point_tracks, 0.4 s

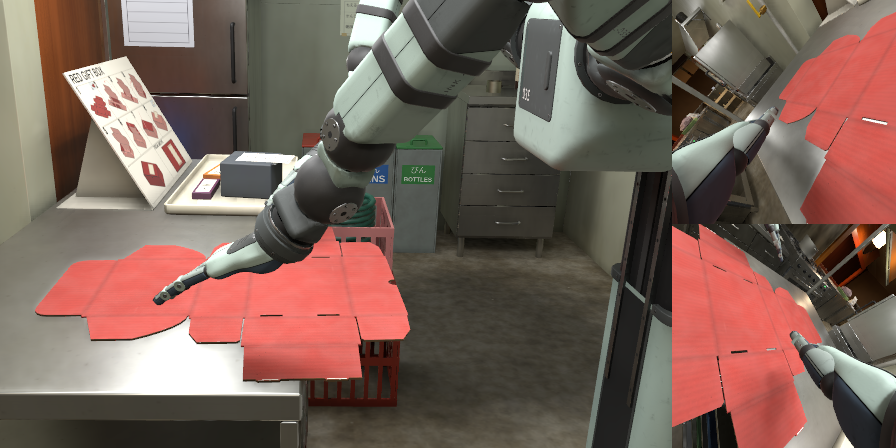R -33 -26 1139, -1 96 29, -81 16 -56, 23, tips 46 87 63, 22 117 85, 4 128 86, -14 119 86. L -111 103 753, -8 91 42, 97 16 -17, 23, tips 47 -87 62, 22 -118 84, 4 -126 89, -15 -121 82. Base. Camera 1244, 2 -95 -31
0: (315.5, 138.5, 1.105)
1: (325.8, 206.2, 1.151)
2: (305.1, 210.0, 1.127)
3: (0.046, 0.087, 0.063)
4: (0.022, 0.117, 0.085)
5: (0.004, 0.128, 0.086)
6: (-0.014, 0.119, 0.086)
10: (238.7, 217.8, 0.703)
11: (254.7, 317.6, 0.749)
12: (219.0, 310.6, 0.757)
13: (0.047, -0.087, 0.062)
14: (0.022, -0.118, 0.084)
15: (0.004, -0.126, 0.089)
16: (-0.015, -0.121, 0.082)
base: (0.000, 0.000, 0.000)

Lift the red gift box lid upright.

0: (337.4, 144.7, 1.106)
1: (342.1, 212.6, 1.153)
2: (326.4, 216.9, 1.119)
4: (0.022, 0.121, 0.081)
5: (0.003, 0.129, 0.086)
6: (-0.014, 0.121, 0.082)
10: (219.9, 235.7, 0.685)
11: (229.8, 333.9, 0.738)
12: (196.5, 320.7, 0.749)
14: (0.022, -0.120, 0.081)
15: (0.004, -0.129, 0.085)
16: (-0.015, -0.122, 0.081)
